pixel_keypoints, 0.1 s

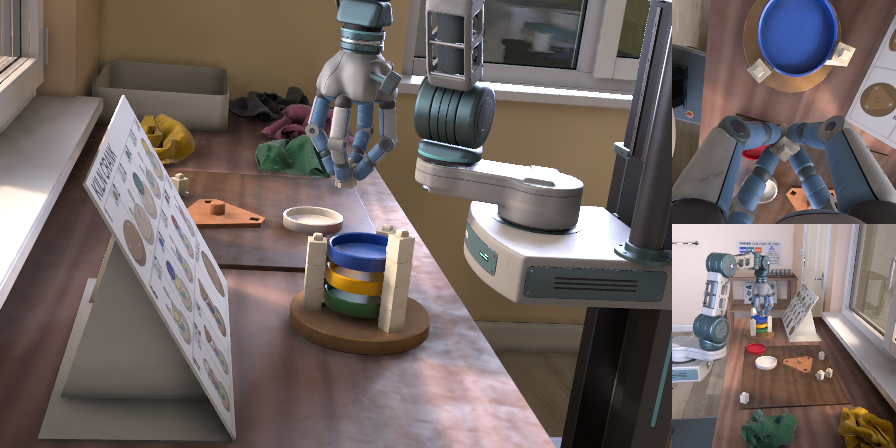R 17 -81 1300, -10 95 31, -93 -20 32, 18, tips 0 -17 157, 18 0 158, 0 20 158, -19 0 157. Camera 509, 9 -95 -31

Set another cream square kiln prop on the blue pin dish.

R549286474547419476532415473t500510495i485500492m500483492r514500493
